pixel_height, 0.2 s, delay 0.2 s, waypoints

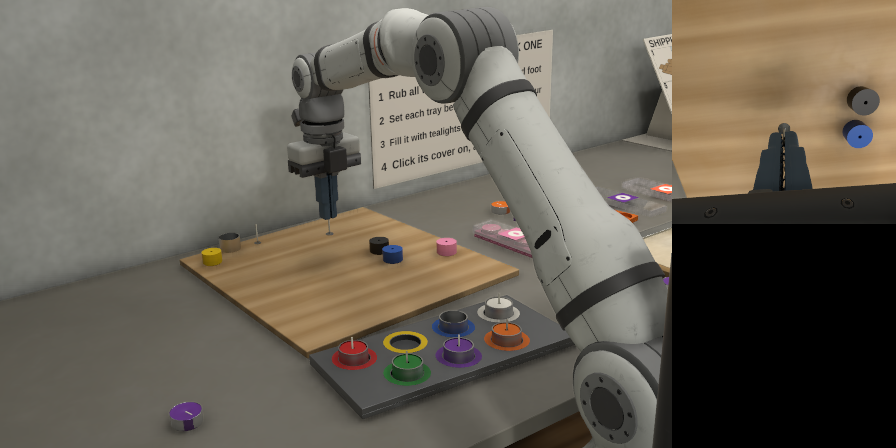R -38 413 1189, 0 100 0, 85 0 53, 2. Base. Camera 529, -2 35 94, 100 6 0

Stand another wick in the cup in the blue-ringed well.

R363224117500499500502 B500500500
